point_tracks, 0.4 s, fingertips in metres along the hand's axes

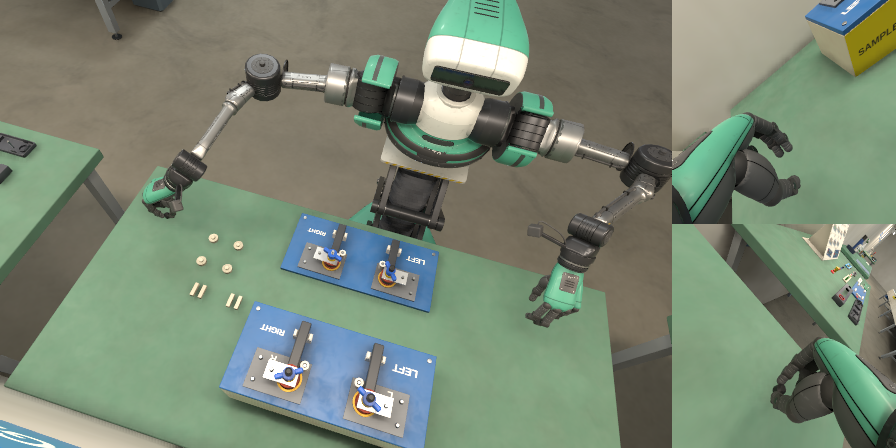R -472 -27 1078, -9 53 85, -100 -2 -9, 3, tips 15 34 124, 16 59 126, 7 44 67, -10 42 59, -21 40 54. L 464 194 911, -9 53 85, 27 -80 53, 32, tips 15 -23 124, 24 -70 126, 6 -70 126, -10 -40 66, -21 -39 60. Base. Camera 990, 8 -52 -85
0: (151.6, 187.2, 0.976)
1: (169.2, 213.4, 1.079)
2: (160.7, 213.2, 1.077)
3 thumb: (0.015, 0.034, 0.124)
4 index: (0.016, 0.059, 0.126)
5 middle: (0.007, 0.044, 0.067)
6 ring: (-0.010, 0.042, 0.059)
7 little: (-0.021, 0.040, 0.054)
10: (562.6, 285.9, 0.810)
11: (532.6, 295.7, 0.925)
12: (532.6, 316.1, 0.898)
13 thumb: (0.015, -0.023, 0.124)
14 index: (0.024, -0.070, 0.126)
15 middle: (0.006, -0.070, 0.126)
16 ring: (-0.010, -0.040, 0.066)
17 little: (-0.021, -0.039, 0.060)
base: (0.000, 0.000, 0.000)

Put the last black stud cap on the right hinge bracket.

0: (189.8, 192.3, 0.951)
1: (204.1, 218.0, 1.054)
2: (196.4, 218.5, 1.051)
3 thumb: (0.016, 0.044, 0.121)
4 index: (0.017, 0.049, 0.123)
5 middle: (0.007, 0.045, 0.064)
6 ring: (-0.011, 0.043, 0.057)
7 little: (-0.021, 0.041, 0.052)
10: (562.7, 285.9, 0.810)
11: (532.7, 295.7, 0.925)
12: (532.7, 316.0, 0.898)
13 thumb: (0.015, -0.022, 0.124)
14 index: (0.024, -0.069, 0.126)
16 ring: (-0.009, -0.040, 0.065)
